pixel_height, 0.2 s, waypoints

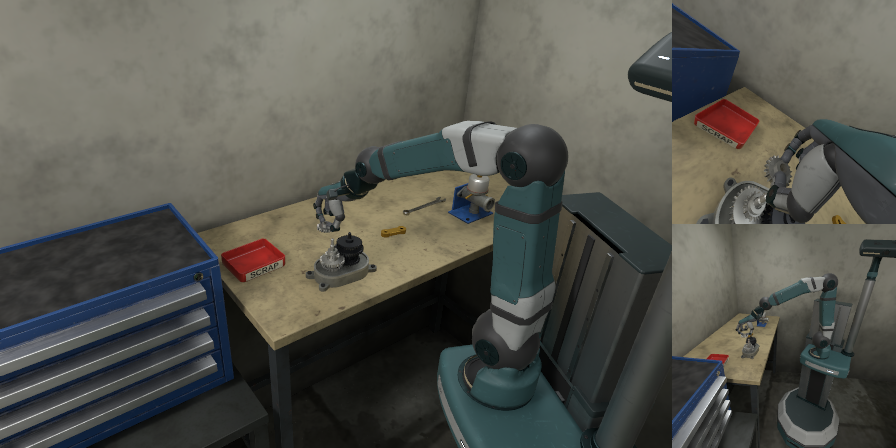R -16 628 1047, -14 99 -4, -49 -4 87, 7, tips 18 31 106, 20 62 109, 6 45 63. Base. Camera 759, 1 51 86, 100 -1 0

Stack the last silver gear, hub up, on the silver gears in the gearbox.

R331231127499500499493t501511494i501487493m500500500
